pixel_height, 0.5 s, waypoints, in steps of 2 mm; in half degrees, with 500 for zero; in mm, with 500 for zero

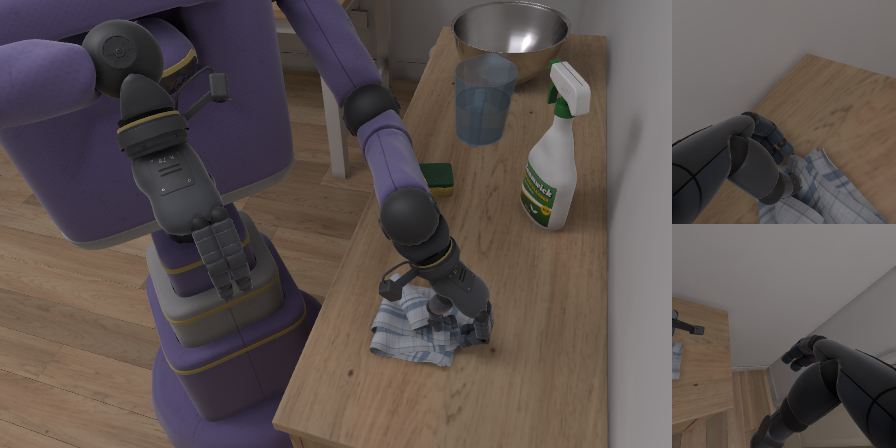R -159 398 378, 0 100 0, 44 0 -90, 83, tips 17 -11 104, 26 92 107, 7 92 107. L 104 651 435, -15 99 7, -92 -17 35, 23, tips 17 -21 106, 26 -60 106, 7 -60 106. Camera 1492, -7 70 71, 100 9 0

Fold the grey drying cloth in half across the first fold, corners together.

R218249547 L469330426489500473499t500500500i500500501m500500500
